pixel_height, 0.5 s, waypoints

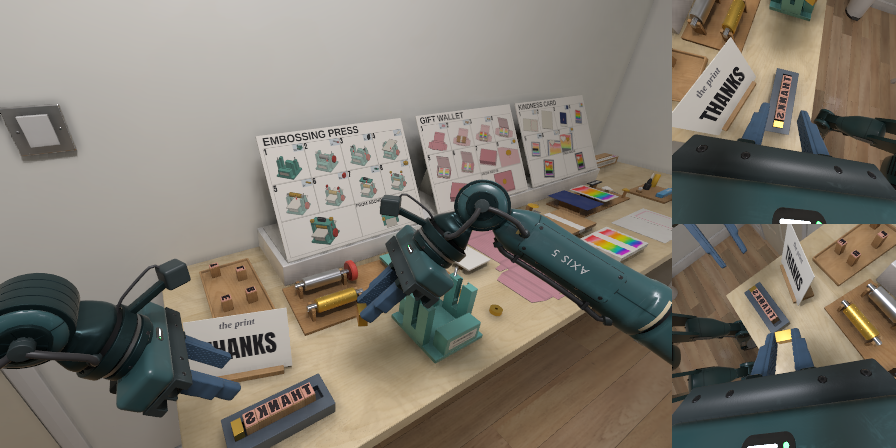R 48 339 357, -65 76 -5, -8 1 100, 21. L -142 366 265, 56 77 31, 48 0 -88, 40. Base. Camera 517, 0 49 87, 100 0 0

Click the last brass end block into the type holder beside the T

R321353107500458500491 L222373151500500499500 B500499500
